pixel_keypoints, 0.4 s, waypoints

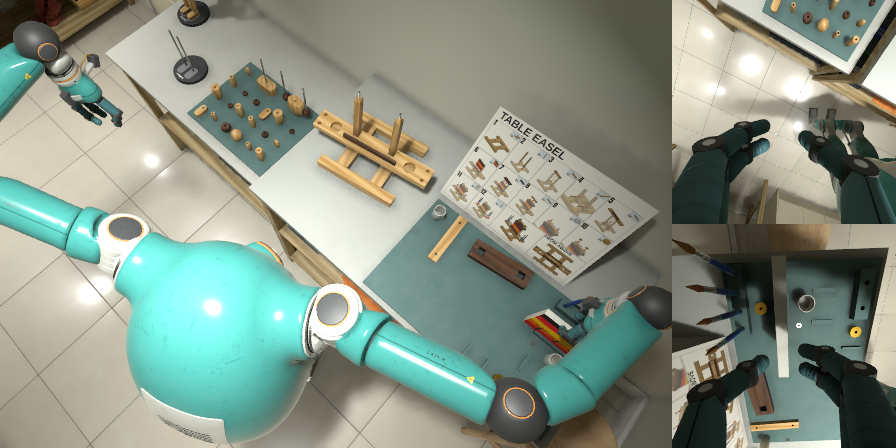R 530 222 896, -1 35 94, -67 70 -26, 31, tips 0 -25 145, 12 24 146, -12 24 147. L -546 -251 965, 2 36 93, 95 30 -13, 30, tips 0 25 146, 12 -23 147, -12 -23 147. Base. Camera 1102, -2 -36 -93

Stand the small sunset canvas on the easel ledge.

R779653504752647504739676502t500500500i500500500m500500500 L241291500280345500264339499t500501500i500500500m500500500
